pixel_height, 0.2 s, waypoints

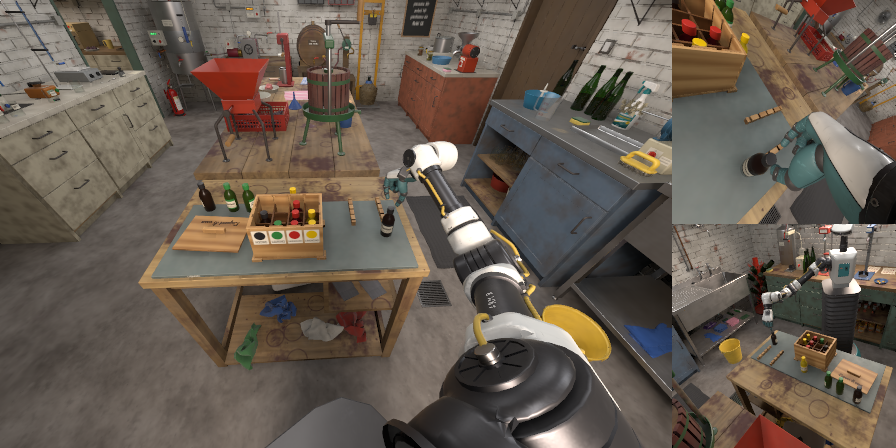R 198 489 667, 0 100 0, -56 0 83, 19, tips 15 24 124, 15 71 125, 6 44 74, -10 40 66, -21 39 59. Base. Head -35 40. Camera 663, 1 67 74, 100 -1 0

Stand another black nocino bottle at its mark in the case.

R391201162500501499500t500501500i500499500m500500500r500500500l500500499 B500500500
